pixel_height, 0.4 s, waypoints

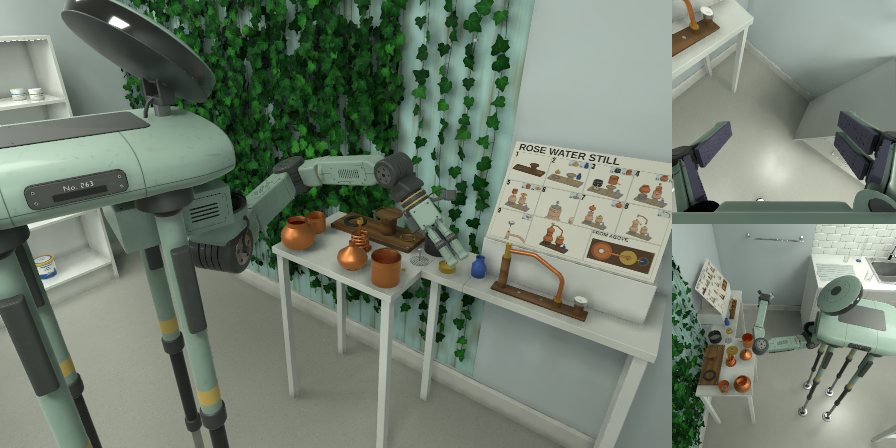R 259 488 815, 54 71 -45, -15 -45 -88, 120. Base. Camera 724, -1 44 90, 100 2 0

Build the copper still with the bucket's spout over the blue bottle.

R447238215531456499500 B500500500
